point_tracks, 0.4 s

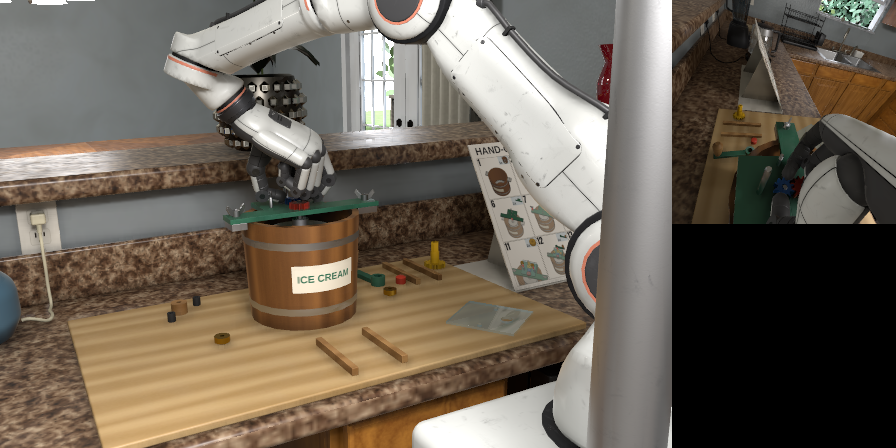R -72 -33 1138, 1 86 50, 100 0 -2, 10, tips 25 44 154, 25 86 156, 9 64 89, -14 60 79, -31 59 72. Base. Camera 430, -3 -97 -24
0: (290.1, 139.5, 1.078)
1: (284.3, 204.0, 1.139)
2: (301.8, 204.0, 1.138)
3: (0.025, 0.044, 0.154)
4: (0.025, 0.086, 0.156)
5: (0.009, 0.064, 0.089)
6: (-0.014, 0.060, 0.079)
7: (-0.031, 0.059, 0.072)
base: (0.000, 0.000, 0.000)

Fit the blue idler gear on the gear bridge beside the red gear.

0: (290.5, 141.3, 1.079)
1: (287.7, 205.7, 1.139)
2: (299.2, 205.7, 1.139)
3: (0.026, 0.050, 0.152)
4: (0.026, 0.080, 0.154)
6: (-0.014, 0.061, 0.079)
7: (-0.030, 0.059, 0.072)
